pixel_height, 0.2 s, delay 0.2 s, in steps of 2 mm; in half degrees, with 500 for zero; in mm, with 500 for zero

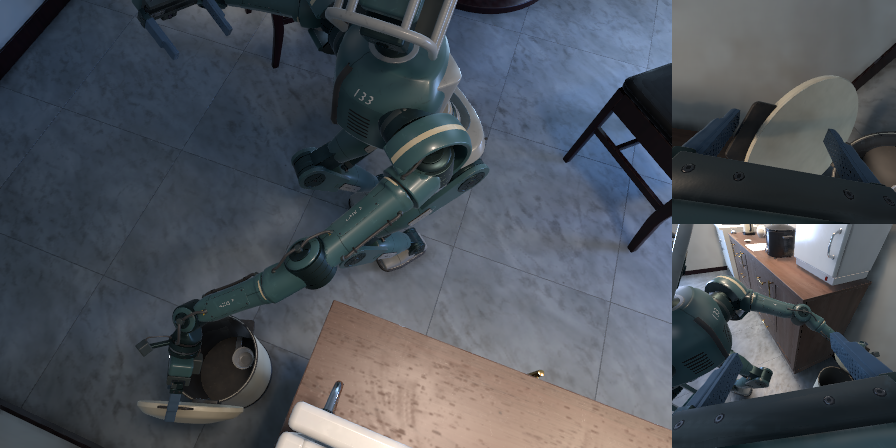R -245 646 660, 60 40 -69, -66 -23 -71, 110. L -365 1129 76, -27 57 -77, -27 72 63, 105. Camera 1707, 0 91 41, 100 0 0

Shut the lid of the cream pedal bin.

L180374288493503474473
